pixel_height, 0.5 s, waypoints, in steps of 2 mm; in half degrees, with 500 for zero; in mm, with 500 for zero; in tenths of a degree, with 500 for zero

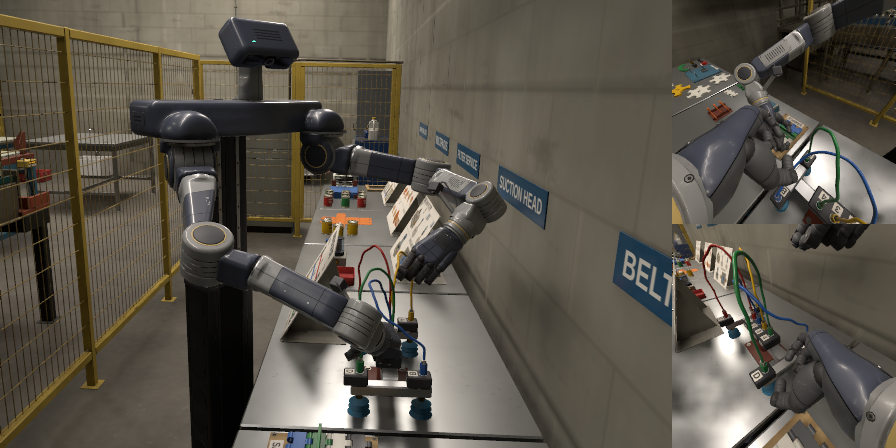R 72 536 1083, -30 78 55, 84 -5 54, 18, tips 17 24 106, 17 70 108, 7 44 74, -10 40 66, -21 39 60. L 154 390 1141, -47 84 27, 54 4 84, 18, tips 17 -24 106, 17 -70 107, 7 -43 74, -10 -40 66, -21 -40 59. Base. Camera 1569, 1 23 97, 100 -2 0

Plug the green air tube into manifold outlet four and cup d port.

R362348528497500497501t500500500i500500500m500500499r500500500l500500500 L403265607494498491501t500500500i500499500m500500499l499500499 B500500500
